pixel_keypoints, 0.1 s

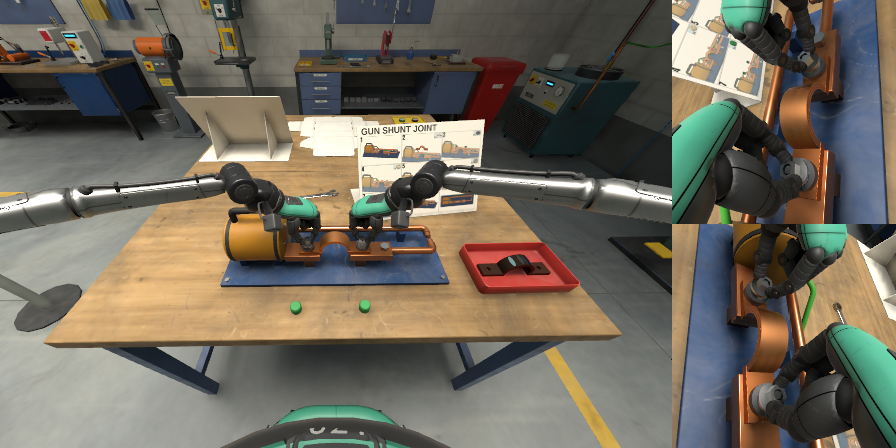R 68 33 562, 0 71 70, -88 -33 34, 3, tips 15 34 124, 17 60 126, 7 44 67, -10 40 60, -21 40 54. L -74 36 560, 0 71 70, -85 38 -38, 3, tips 16 -35 124, 15 -62 125, 7 -44 67, -9 -40 59, -21 -39 54. Base. Head 0 42. Camera 521, 0 -71 -70

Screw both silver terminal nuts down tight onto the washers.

R531463500528521499524516500t502518494i501481493m500500497r500501498l500500499 L464463500467521505473518494t501486495i503517494m500500497r499499498l500500499 B500500500
